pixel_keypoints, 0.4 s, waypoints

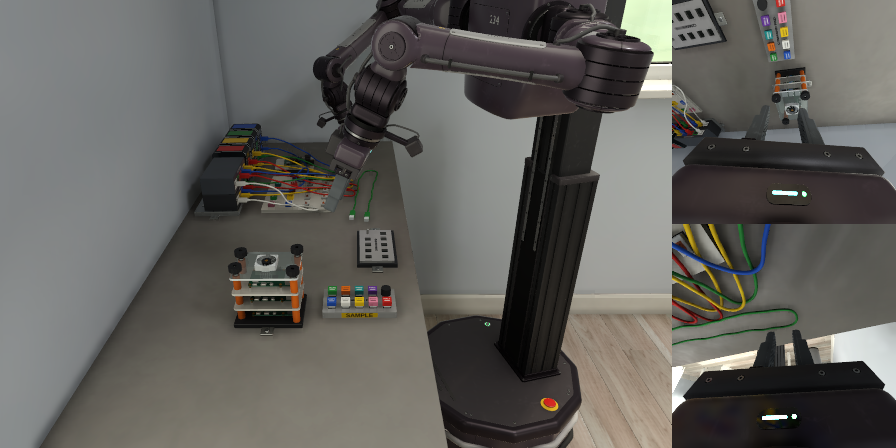R 90 -215 1627, 44 84 31, 27 -46 85, 24. L -1 -46 919, -34 78 52, -26 45 -85, 40. Base. Camera 640, -3 -88 -47

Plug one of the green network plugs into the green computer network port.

R510343452517405442529398441 L523371500 B500500500
